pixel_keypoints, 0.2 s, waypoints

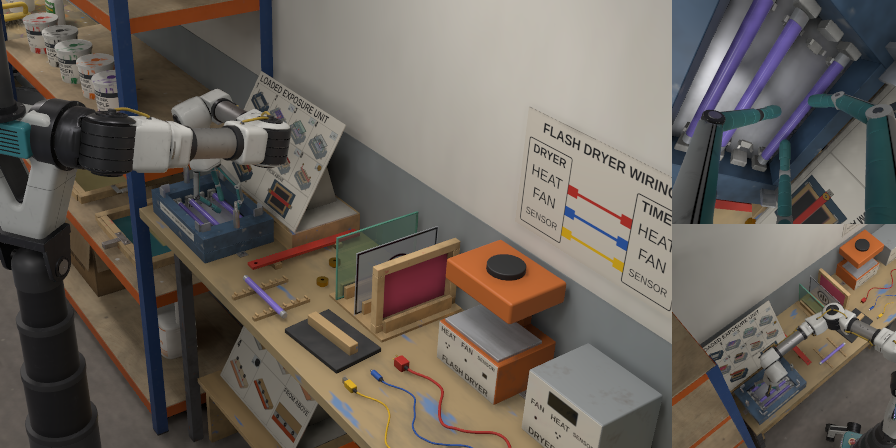R -301 -45 2604, 19 75 63, 76 -52 39, 48, tips 0 -11 200, 34 21 199, -35 22 198. Base. Camera 1331, 1 -86 -50

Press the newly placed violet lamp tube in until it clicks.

R374428503377489503395472502t500500500i502499501m501495503 B500500500
